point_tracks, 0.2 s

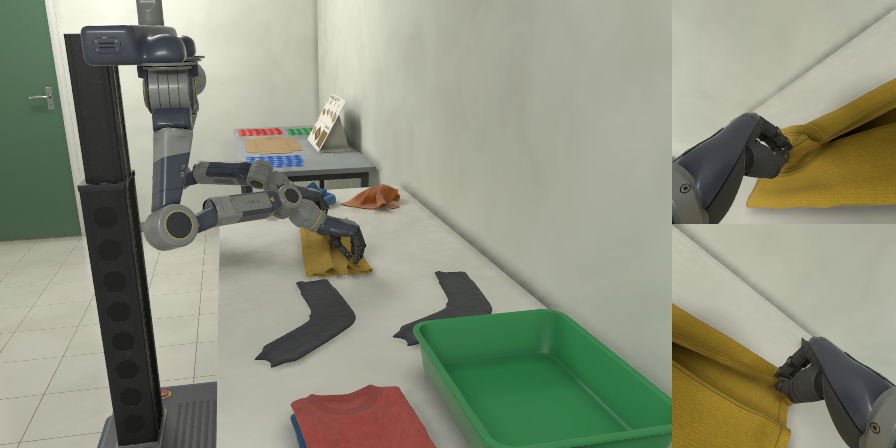R 45 86 1495, 31 89 34, 94 -35 4, 0, tips 13 40 124, 22 49 125, 4 51 126, -13 47 121, -28 49 109. L -53 -7 1751, 30 87 40, -88 41 -25, 0, tips 13 -50 120, 22 -57 126, 3 -58 127, -13 -49 122, -28 -51 109. Base. Camera 1377, -1 -95 -31
0: (337.7, 214.8, 1.454)
1: (348.5, 257.3, 1.494)
2: (355.7, 254.6, 1.495)
3: (0.013, 0.040, 0.124)
4: (0.022, 0.049, 0.125)
5: (0.004, 0.051, 0.126)
6: (-0.013, 0.047, 0.121)
7: (-0.028, 0.049, 0.109)
10: (305.2, 185.6, 1.703)
11: (314.8, 222.1, 1.749)
12: (320.6, 219.4, 1.754)
13: (0.013, -0.050, 0.120)
14: (0.022, -0.057, 0.126)
15: (0.003, -0.058, 0.127)
16: (-0.013, -0.049, 0.122)
17: (-0.028, -0.051, 0.109)
base: (0.000, 0.000, 0.000)

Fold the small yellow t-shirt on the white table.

0: (338.5, 214.1, 1.454)
1: (349.1, 256.7, 1.494)
2: (356.3, 254.0, 1.495)
3: (0.022, 0.082, 0.099)
4: (0.018, 0.025, 0.112)
5: (0.005, 0.036, 0.118)
7: (-0.027, 0.049, 0.109)
10: (306.0, 184.2, 1.702)
11: (315.4, 220.8, 1.748)
12: (321.2, 218.1, 1.753)
13: (0.020, -0.078, 0.102)
14: (0.019, -0.032, 0.114)
15: (0.005, -0.043, 0.119)
